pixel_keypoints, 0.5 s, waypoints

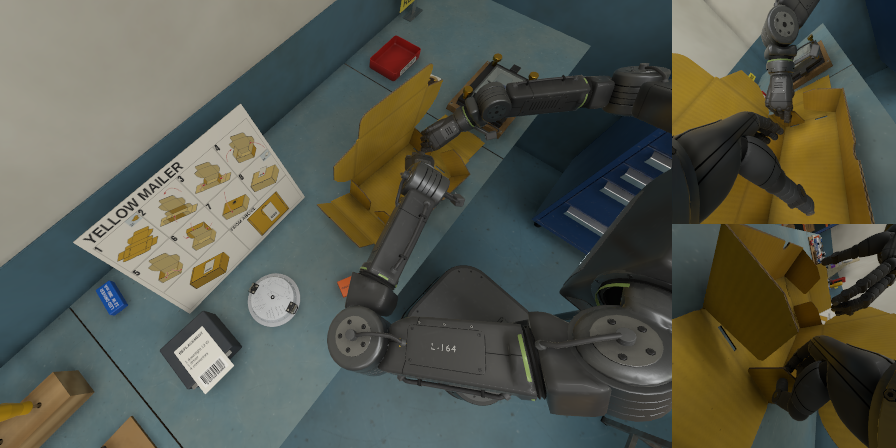R 254 -224 900, -31 -2 95, -75 62 -24, 0, tips 15 33 90, 16 45 92, 6 38 52, -9 36 47, -18 35 42. L 202 -107 775, 3 29 96, -24 93 -27, 81, tips 12 10 103, 17 -89 104, 4 -89 105, -10 -90 102, -23 -88 86. Base. Camera 800, -3 -38 -93

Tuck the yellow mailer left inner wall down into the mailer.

R614368507590379507583387505t503522483i506477478m500500500r500500500l500500500 L629427515613475526608422509t500500500i500500500m500501500r500500500l500500500 B500500500
